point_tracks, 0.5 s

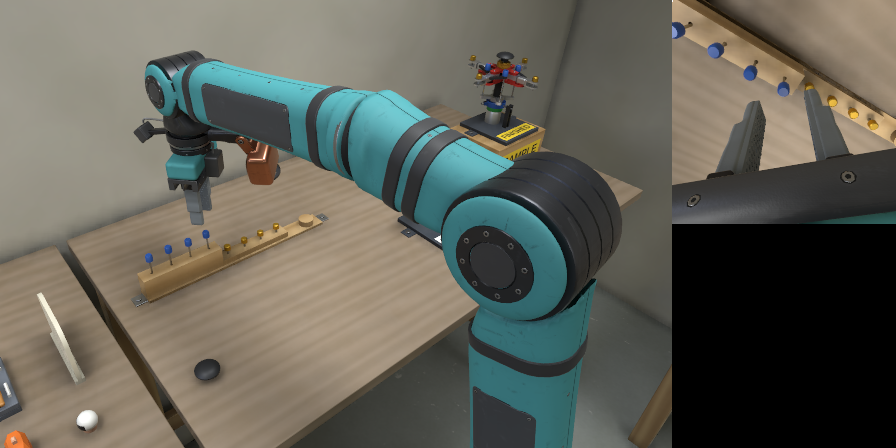R -230 -23 910, -2 81 58, 11 -58 81, 34. Camera 1499, 2 -81 -59
0: (190.4, 146.6, 0.840)
1: (195.1, 218.5, 0.889)
2: (204.9, 200.9, 0.932)

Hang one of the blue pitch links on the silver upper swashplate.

0: (194.8, 167.1, 0.861)
1: (199.2, 236.2, 0.910)
2: (208.7, 218.2, 0.953)
